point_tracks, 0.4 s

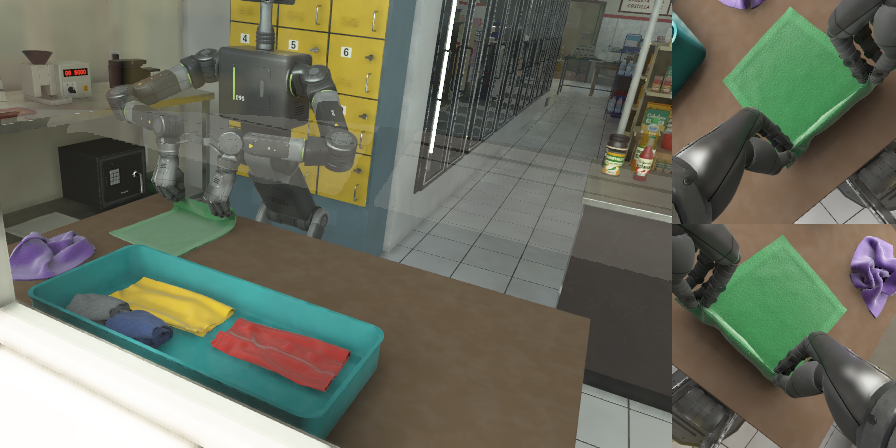R -485 -85 1682, 15 66 74, -28 75 -61, 0, tips 16 37 125, 22 51 126, 6 51 125, -13 47 122, -28 49 109. L -336 -41 1615, 15 66 74, 60 -65 46, 1, tips 16 -36 125, 21 -51 126, 5 -52 125, -12 -47 122, -27 -49 109. Base. Camera 1463, 9 -92 -38
0: (164.7, 167.7, 1.594)
1: (181.0, 193.6, 1.688)
2: (178.1, 198.2, 1.676)
3: (0.016, 0.037, 0.125)
4: (0.022, 0.051, 0.126)
5: (0.006, 0.051, 0.125)
6: (-0.013, 0.047, 0.122)
7: (-0.028, 0.049, 0.109)
10: (209.9, 180.6, 1.526)
11: (225.2, 207.0, 1.620)
12: (220.3, 211.4, 1.610)
13: (0.016, -0.036, 0.125)
14: (0.021, -0.051, 0.126)
15: (0.005, -0.052, 0.125)
16: (-0.012, -0.047, 0.122)
17: (-0.027, -0.049, 0.109)
base: (0.000, 0.000, 0.000)

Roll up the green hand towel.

0: (155.6, 179.8, 1.572)
1: (176.9, 198.9, 1.677)
2: (174.5, 204.3, 1.668)
3: (0.020, 0.075, 0.105)
4: (0.019, 0.030, 0.116)
5: (0.005, 0.041, 0.120)
6: (-0.013, 0.048, 0.122)
7: (-0.027, 0.050, 0.109)
10: (200.7, 193.4, 1.505)
11: (220.9, 212.6, 1.608)
12: (216.7, 217.7, 1.602)
13: (0.019, -0.074, 0.105)
14: (0.019, -0.030, 0.116)
15: (0.005, -0.043, 0.120)
16: (-0.012, -0.048, 0.122)
17: (-0.028, -0.048, 0.109)
